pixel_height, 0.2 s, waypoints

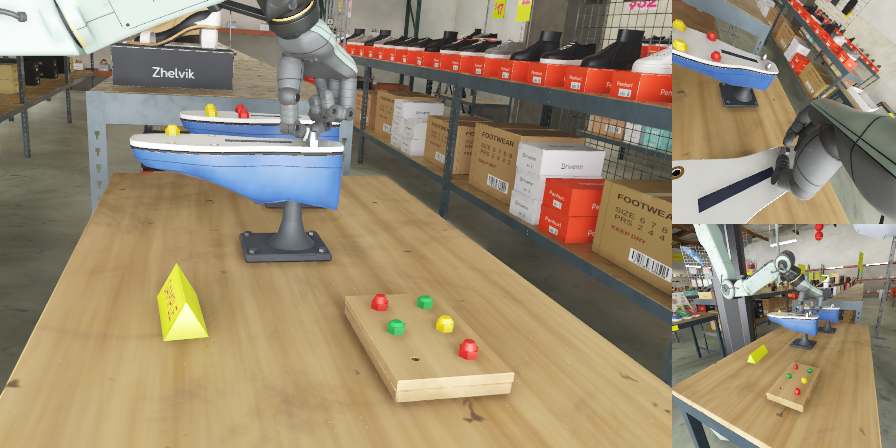R -29 137 861, 0 100 0, 56 0 83, 8, tips 22 37 129, 24 76 131, 8 52 89, -13 48 79. Base. Camera 297, 2 29 96, 100 -6 0

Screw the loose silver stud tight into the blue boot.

R309137161500474500501t500500500i500500500m500501501r500500500 B500500500
